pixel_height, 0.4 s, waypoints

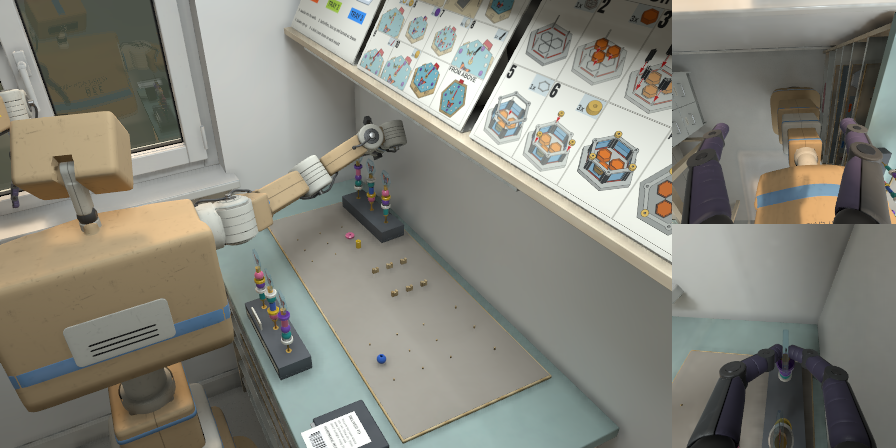R 29 793 1566, -40 60 69, 88 5 47, 0, tips 0 -7 146, 0 10 146. L -760 680 1201, 0 100 0, 91 0 42, 126, tips 0 75 146, 0 -74 147. Base. Camera 1001, -3 56 83, 100 5 0

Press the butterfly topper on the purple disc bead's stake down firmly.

R356156202496500500499t500513494i500481491 L046194321500500500500 B500500500
